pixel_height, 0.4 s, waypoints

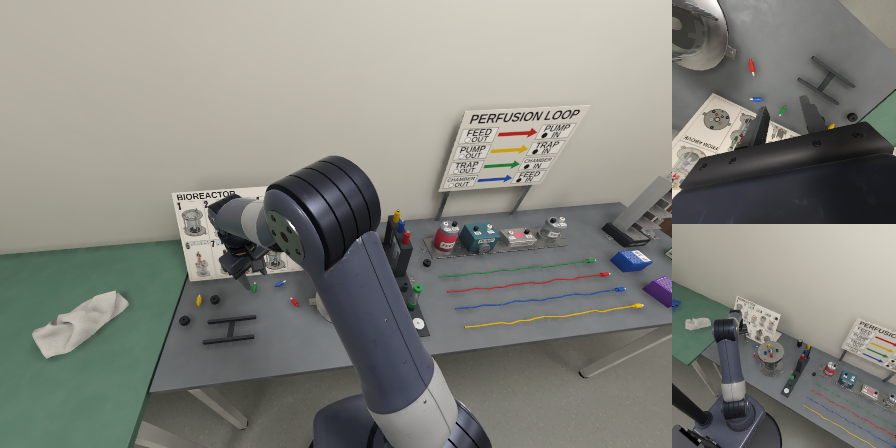R -213 583 407, 1 100 0, -58 1 -82, 46. Base. Head -7 44. Camera 763, 0 69 72, 100 0 0

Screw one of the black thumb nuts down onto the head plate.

R218294123500452501500 B500500500
